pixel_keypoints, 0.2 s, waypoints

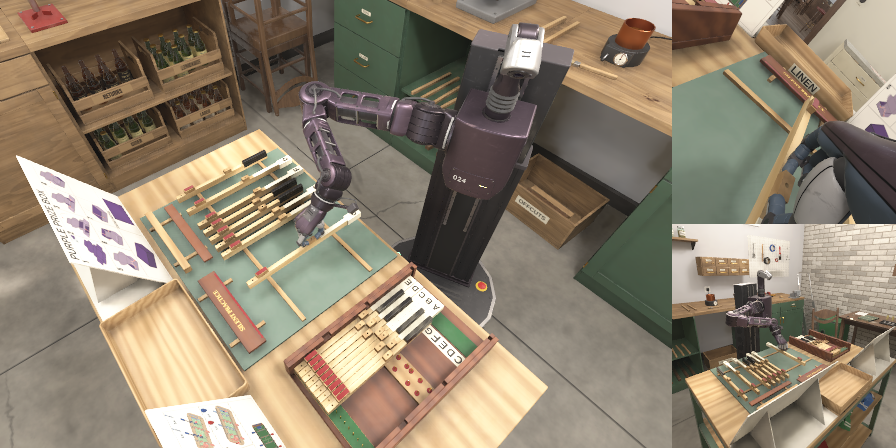R -68 48 1110, 0 62 78, -77 50 -40, 11, tips 14 22 91, 15 54 92, 6 37 55, -8 33 50, -18 33 46. Base. Camera 967, 0 -62 -78

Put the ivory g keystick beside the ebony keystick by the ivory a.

R477480463482520464476526468t500503499i501494497m500501499r500500500l500501499
